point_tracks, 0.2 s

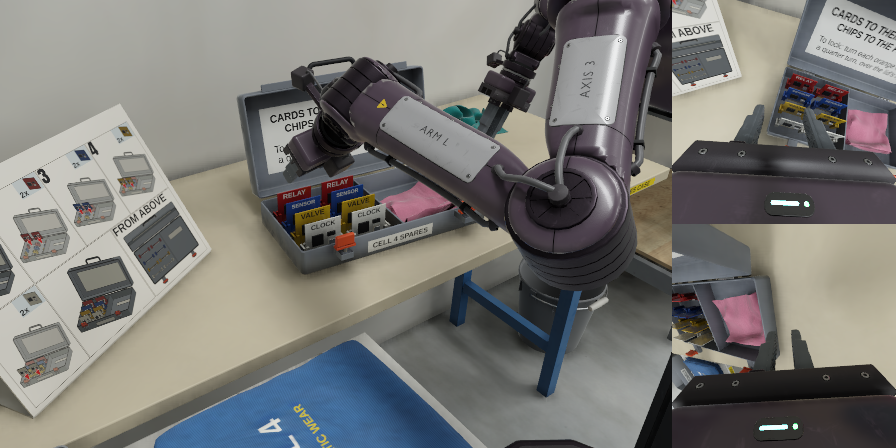R 314 -188 1274, -40 87 30, 80 17 58, 18. L -47 -89 950, -36 28 89, 78 -43 45, 50. Base. Camera 638, 0 -85 -53
0: (512.3, 79.8, 1.238)
1: (478.4, 131.0, 1.263)
2: (490.3, 135.6, 1.285)
10: (331.8, 135.2, 0.843)
11: (322.5, 157.6, 0.966)
12: (286.5, 175.0, 0.935)
base: (0.000, 0.000, 0.000)

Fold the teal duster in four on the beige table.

0: (511.7, 79.9, 1.237)
1: (477.8, 131.0, 1.262)
2: (489.8, 135.7, 1.285)
10: (330.9, 135.8, 0.843)
11: (321.7, 158.2, 0.966)
12: (285.7, 175.7, 0.935)
base: (0.014, -0.053, 0.000)
